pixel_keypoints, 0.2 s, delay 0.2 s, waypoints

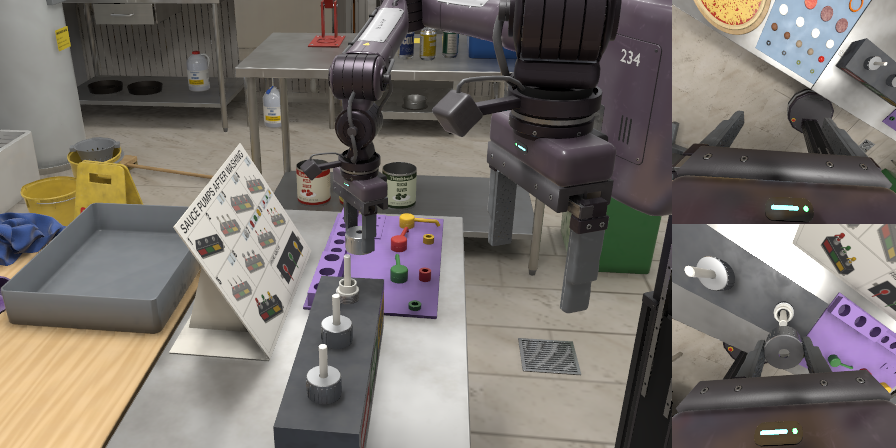R 41 25 1263, 2 90 44, -46 -38 80, 50. L 170 32 623, 2 90 44, -29 -41 86, 110. Base. Camera 1601, -2 -90 -44

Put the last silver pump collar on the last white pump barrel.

R510439498520545500502524495 L711357499 B500500500
